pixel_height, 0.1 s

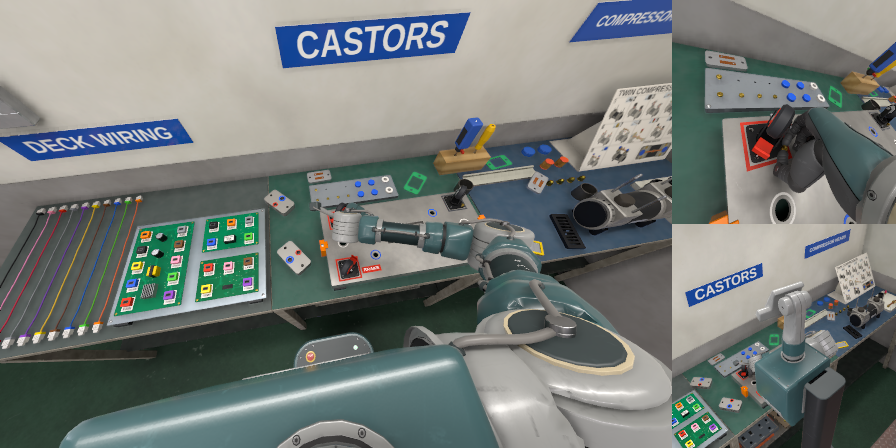R 33 673 390, -15 98 10, 47 -1 88, 1, tips 17 34 106, 19 57 108, 7 43 71, -10 40 64, -21 40 58. Base. Head -10 60. Camera 718, 0 87 50, 100 0 0

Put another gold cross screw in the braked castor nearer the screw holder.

R345222045500500500499t500500500i500500500m500500501r500500500l500500500 B500500500 E501500
